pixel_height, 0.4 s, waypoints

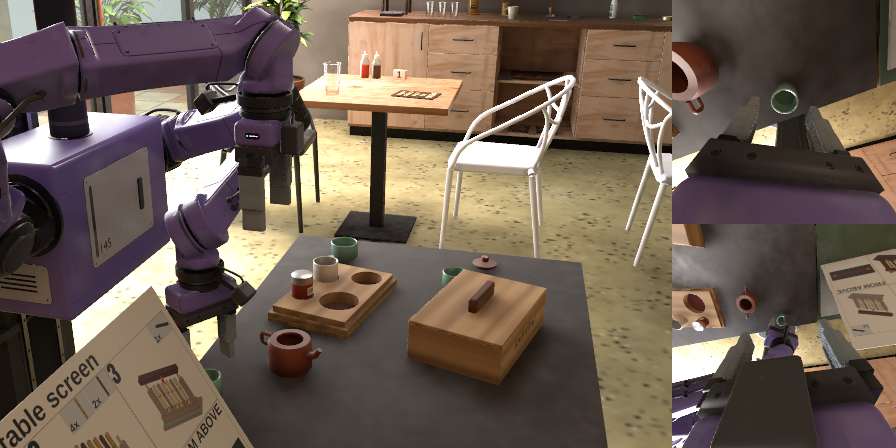R -87 330 926, 0 100 0, -25 0 -97, 94. L -192 587 984, 0 100 1, -75 1 -66, 65. Base. Camera 657, 0 36 93, 100 -1 0

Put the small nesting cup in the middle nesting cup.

R267206327 L206372041499500500500 B500500500
